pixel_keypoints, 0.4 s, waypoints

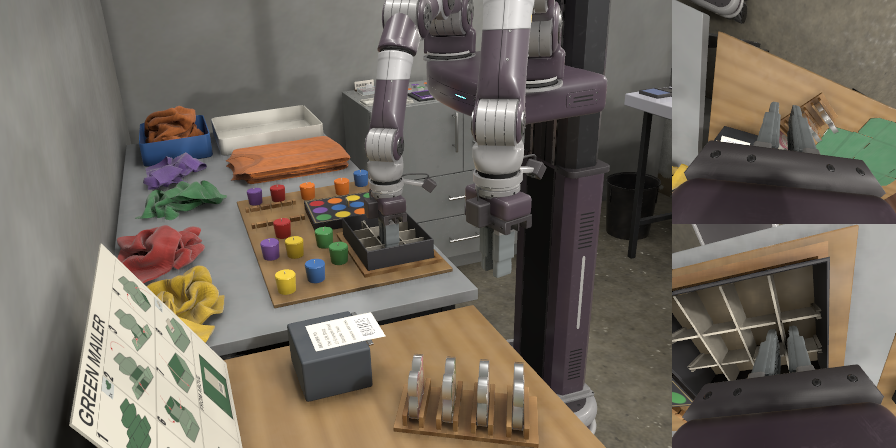R 113 49 1354, 8 91 40, 26 37 -89, 16. L 246 62 989, 9 91 40, 45 32 -84, 16. Base. Camera 634, -8 -91 -40

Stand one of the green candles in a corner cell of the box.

R544425493541495507553517478 L659450500 B500500500
